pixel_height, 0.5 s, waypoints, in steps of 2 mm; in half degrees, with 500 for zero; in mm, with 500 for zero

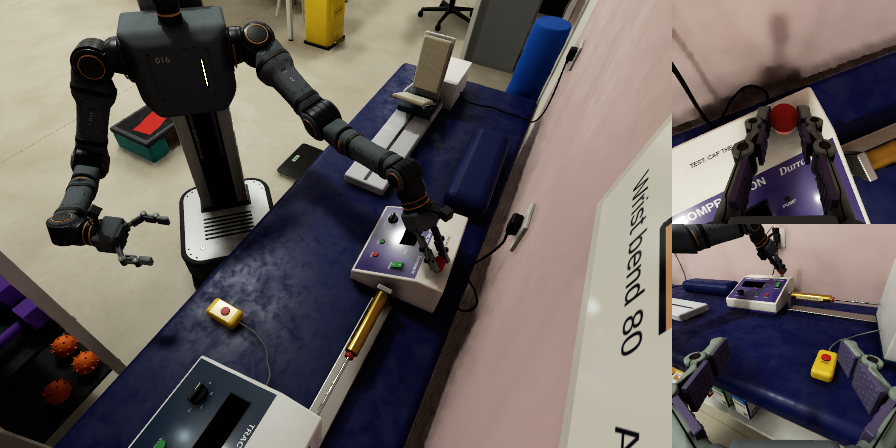R -400 758 566, 100 7 -7, -7 5 -100, 106. L 275 771 534, 43 74 -51, -76 0 -64, 27. Camera 1561, 3 77 64, 100 -3 0

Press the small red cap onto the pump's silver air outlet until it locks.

R160240402500500500500 L436262388500500500473
